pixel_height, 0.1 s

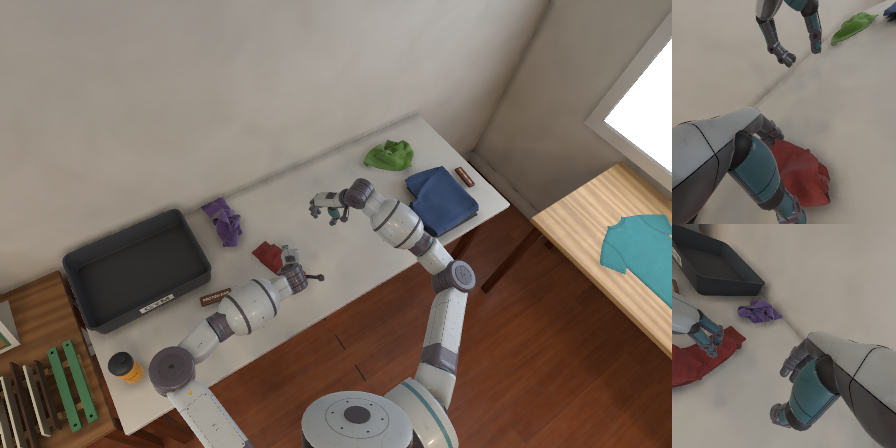R 69 1378 919, 0 100 0, -85 0 52, 50, tips 21 23 153, 29 94 155, 6 93 154. L -46 1477 734, -3 100 8, 21 8 -97, 115, tips 21 10 153, 30 -126 155, 5 -126 154. Base. Camera 1546, 7 84 54, 100 -8 0

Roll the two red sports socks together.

R323217169500500500501t500500500i500499500m500500500 L291271056499501499499t500500500i500500500m500500500 B500500500
